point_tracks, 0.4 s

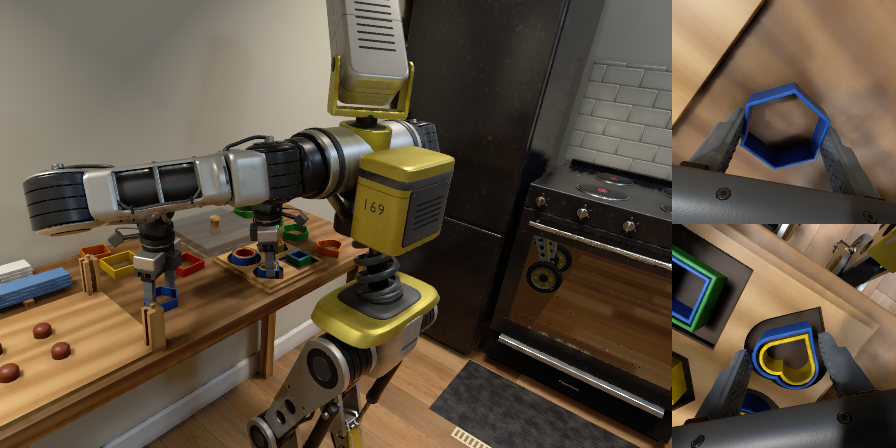R -165 105 1128, 0 92 40, 9 40 -91, 62. L -386 157 978, -10 91 39, 17 -37 91, 67. Base. Camera 588, 10 -91 -39
0: (267.3, 221.1, 1.079)
1: (270.8, 256.8, 1.165)
2: (269.5, 272.4, 1.090)
10: (157.1, 245.7, 0.931)
11: (170.2, 284.4, 1.018)
12: (149.1, 305.0, 0.938)
base: (0.000, 0.000, 0.000)

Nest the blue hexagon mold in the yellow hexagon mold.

0: (267.6, 204.5, 1.083)
1: (271.0, 241.4, 1.168)
2: (269.8, 255.9, 1.094)
10: (164.9, 224.8, 0.932)
11: (176.9, 265.7, 1.017)
12: (157.3, 283.8, 0.941)
